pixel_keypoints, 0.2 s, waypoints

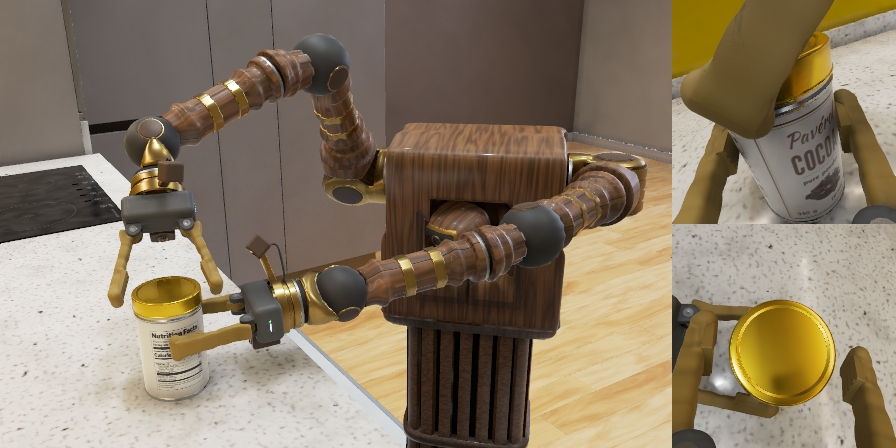R -201 77 807, 20 88 -44, -97 11 -21, 100. L -191 128 824, -94 18 -29, -33 -31 89, 75. Camera 467, -3 -94 -34

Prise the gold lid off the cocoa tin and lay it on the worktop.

R322467499 L437624501339635493347678510
